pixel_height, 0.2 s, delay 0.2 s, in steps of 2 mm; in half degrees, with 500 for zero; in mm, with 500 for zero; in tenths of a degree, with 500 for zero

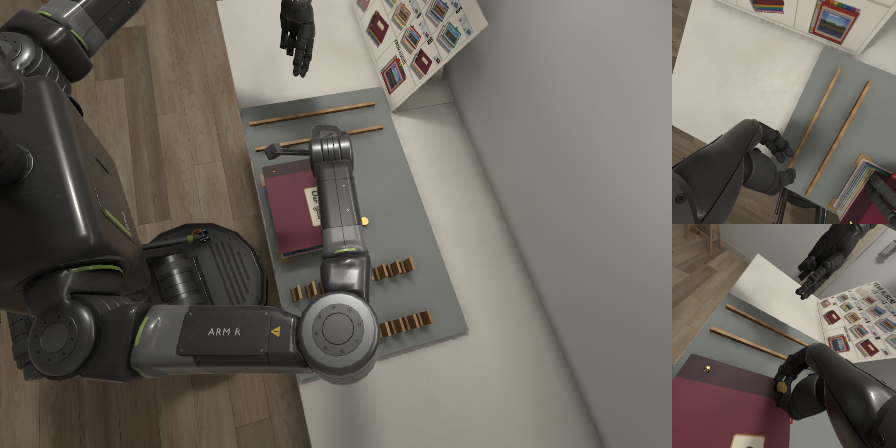R 27 712 399, 0 100 -1, 2 1 100, 10, tips 13 34 124, 24 59 125, 6 60 125, -10 40 60, -21 40 54. L -27 645 591, -15 67 -72, -16 -74 -65, 15, tips 15 -32 125, 24 -62 126, 6 -62 126, -10 -41 66, -21 -40 59. Base. Camera 1592, 9 94 32, 100 -9 0

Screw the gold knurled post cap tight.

R318158440501560500490t506523491i498489496m500486493r500501497l500501497 L297069474500500500499t500500500i500501500m500500500r500500499l500500499 B500500500
